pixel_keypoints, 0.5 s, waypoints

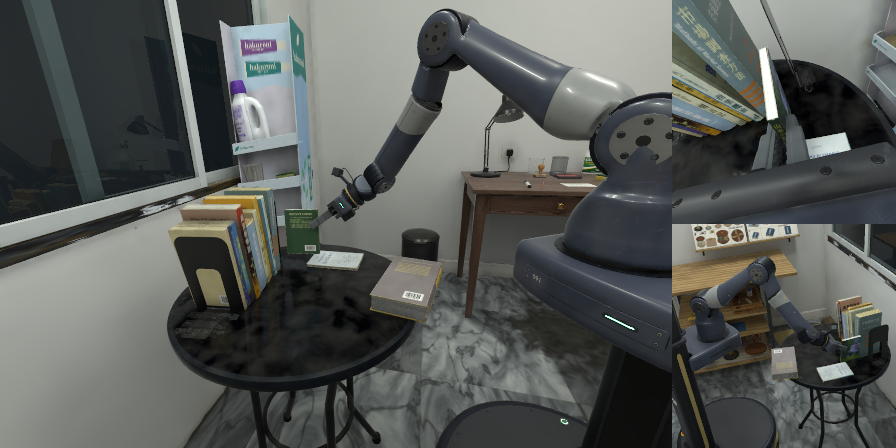R -60 -1 875, -79 56 25, 16 -21 96, 8. Base. Camera 390, -4 -95 -31

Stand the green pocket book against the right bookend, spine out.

R491462510458499514459496504 B500500500
